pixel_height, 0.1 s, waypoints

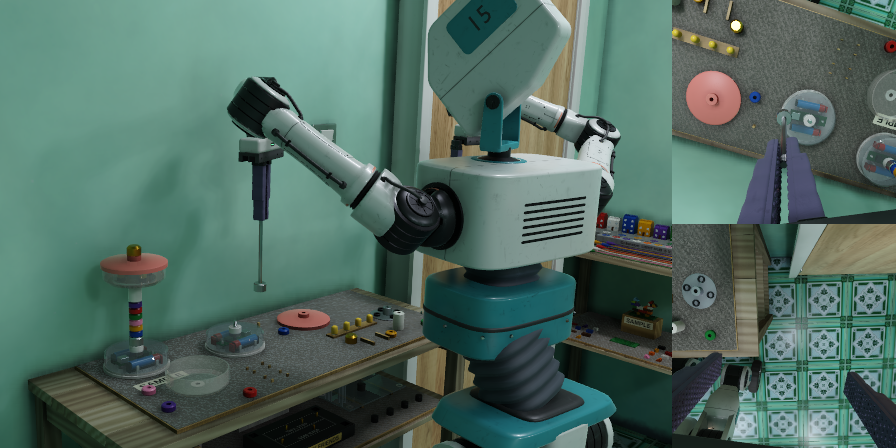R 358 304 1845, 0 100 0, 81 0 59, 128. L -150 324 1566, 0 100 0, -32 0 -95, 7. Base. Camera 621, 1 21 98, 100 -3 0

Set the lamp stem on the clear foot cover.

R473190317 L253217290500453500493 B500500500
